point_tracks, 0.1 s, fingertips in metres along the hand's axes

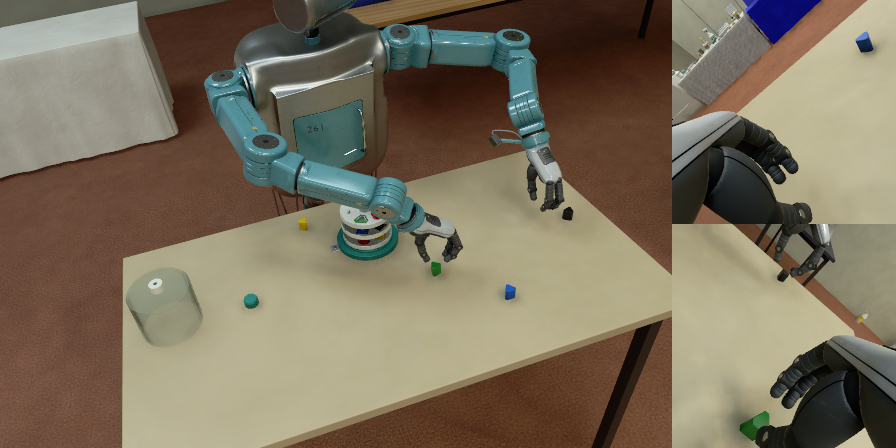R 230 73 1265, 11 76 64, 99 -14 0, 29, tips 15 25 124, 23 69 126, 6 69 125. L 499 -57 1351, 10 76 64, -43 -54 72, 30, tips 15 -24 124, 24 -69 125, 6 -70 125. Base. Camera 941, -10 -76 -64
0: (436.0, 214.3, 1.188)
1: (424.8, 256.2, 1.265)
2: (446.2, 253.2, 1.265)
3 thumb: (0.015, 0.025, 0.124)
4 index: (0.023, 0.069, 0.126)
5 middle: (0.006, 0.069, 0.125)
10: (546.3, 158.6, 1.275)
11: (532.3, 194.6, 1.369)
12: (546.6, 205.1, 1.333)
13 thumb: (0.015, -0.024, 0.124)
14 index: (0.024, -0.069, 0.125)
15 middle: (0.006, -0.070, 0.125)
base: (0.000, 0.000, 0.000)

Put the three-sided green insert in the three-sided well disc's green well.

0: (435.9, 214.3, 1.188)
1: (424.6, 256.2, 1.265)
2: (446.2, 253.2, 1.265)
3 thumb: (0.016, 0.024, 0.124)
10: (566.2, 159.7, 1.283)
11: (550.2, 195.6, 1.377)
12: (566.2, 205.5, 1.342)
14 index: (0.024, -0.068, 0.125)
15 middle: (0.006, -0.069, 0.125)
